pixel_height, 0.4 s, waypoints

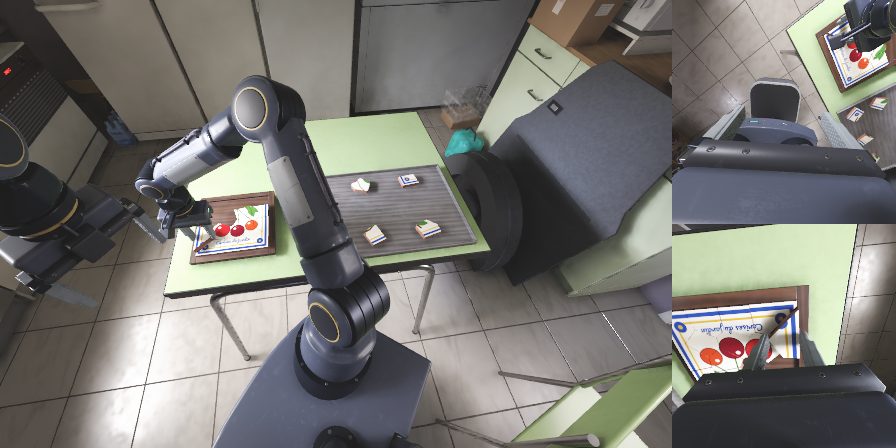R -374 635 398, 0 100 0, -99 0 -15, 43. L -319 368 176, 0 100 0, 49 0 87, 110. Base. Head -60 55. Camera 686, 0 82 57, 100 0 0

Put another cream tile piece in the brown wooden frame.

R203236041500500500490 L123265318500500500500 B500500500 E500500
